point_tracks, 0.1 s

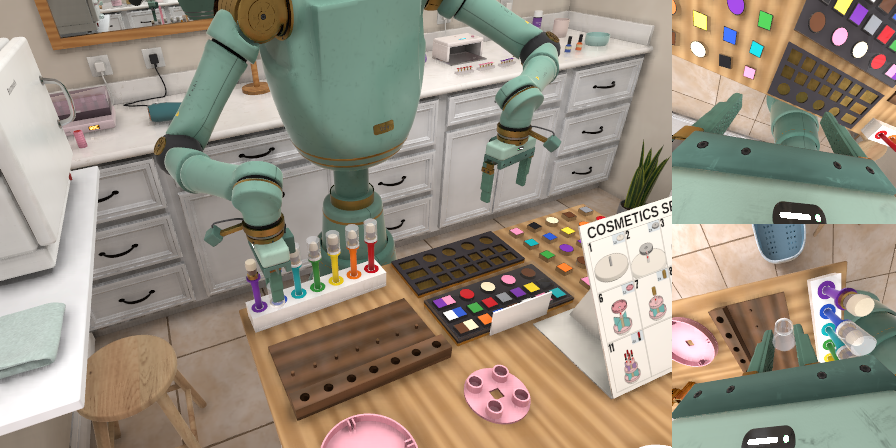R -112 118 850, 6 84 54, -40 -48 78, 27. L 383 -82 1063, 5 83 56, -83 35 -44, 110. Base. Camera 713, -6 -83 -55
0: (264.6, 233.7, 0.785)
1: (277.6, 295.7, 0.831)
2: (270.0, 280.4, 0.868)
10: (511.2, 138.1, 0.996)
11: (483.2, 196.2, 1.034)
12: (521.3, 178.4, 1.091)
base: (0.000, 0.000, 0.000)

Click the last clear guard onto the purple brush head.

0: (251.5, 208.4, 0.787)
1: (263.1, 267.0, 0.845)
2: (260.1, 260.9, 0.861)
10: (511.1, 138.0, 0.996)
11: (483.2, 196.2, 1.034)
12: (521.3, 178.3, 1.091)
